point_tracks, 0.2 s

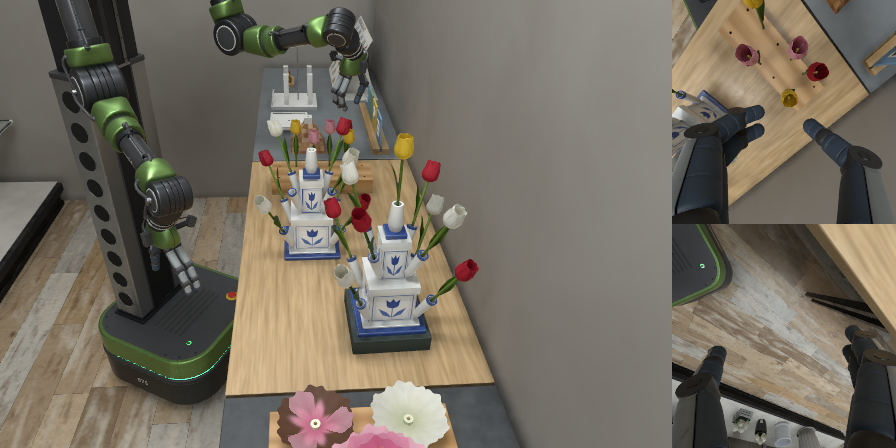R -375 119 1203, 6 87 49, 76 28 -59, 126, tips 0 -75 146, 12 74 147, -12 74 147. L 40 -353 1510, -9 78 62, 71 -39 58, 42, tips 0 30 145, 12 -29 146, -12 -29 147. Base. Camera 873, 2 -82 -57
0: (160.4, 229.6, 1.145)
1: (154.7, 264.4, 1.246)
2: (191.0, 285.7, 1.160)
3: (0.000, -0.075, 0.146)
4: (0.012, 0.074, 0.147)
5: (-0.012, 0.074, 0.147)
10: (353.3, 60.6, 1.435)
11: (356.2, 98.2, 1.528)
12: (341.1, 103.6, 1.492)
13: (0.000, 0.030, 0.145)
14: (0.012, -0.029, 0.146)
15: (-0.012, -0.029, 0.147)
base: (0.000, 0.000, 0.000)

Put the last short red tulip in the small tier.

0: (160.4, 229.5, 1.145)
1: (154.7, 264.3, 1.246)
2: (191.0, 285.6, 1.160)
10: (350.2, 64.2, 1.512)
11: (353.0, 100.6, 1.603)
12: (342.5, 106.8, 1.558)
13: (0.000, 0.031, 0.145)
15: (-0.012, -0.030, 0.147)
